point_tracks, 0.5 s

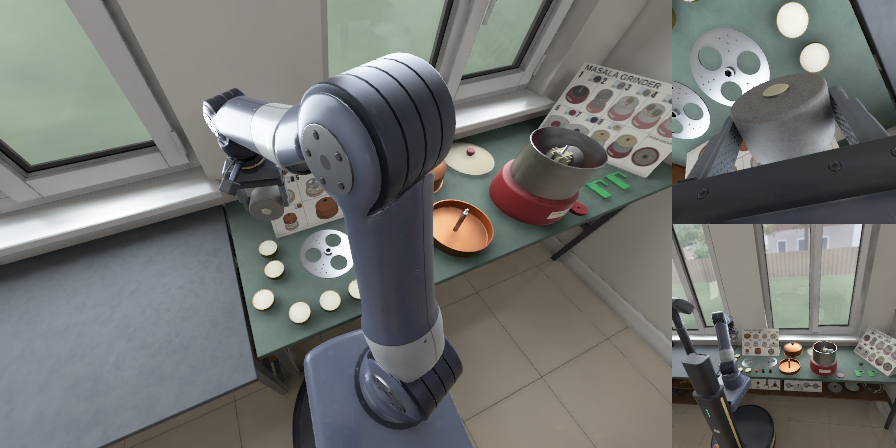R -164 -51 630, 6 59 80, -99 10 0, 80. Base. Camera 719, 0 -61 -79
0: (249.6, 162.1, 0.534)
1: (286.9, 199.3, 0.630)
2: (244.8, 203.7, 0.630)
base: (0.000, 0.000, 0.000)

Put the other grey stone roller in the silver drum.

0: (300.6, 133.3, 0.473)
1: (330.0, 180.8, 0.568)
2: (289.6, 182.7, 0.571)
